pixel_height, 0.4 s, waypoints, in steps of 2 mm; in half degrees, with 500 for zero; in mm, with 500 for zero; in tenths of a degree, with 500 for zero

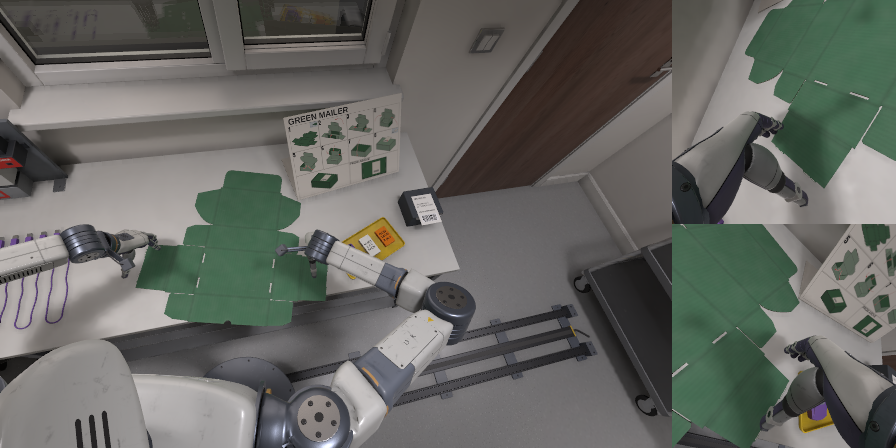R 45 975 352, 6 96 -26, -10 26 96, 96, tips 15 -12 123, 21 106 124, 4 106 125, -13 107 122, -28 104 102. L -460 989 329, -12 97 -23, -44 -26 -86, 96, tips 15 12 123, 21 -106 124, 4 -106 125, -13 -107 122, -28 -104 102. Base. Camera 1793, 11 89 43, 99 -12 0

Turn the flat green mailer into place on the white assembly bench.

R312257409500500500500t500500500 L140259402500500500497t534476501i501487494m500492499r500497499 B500500500
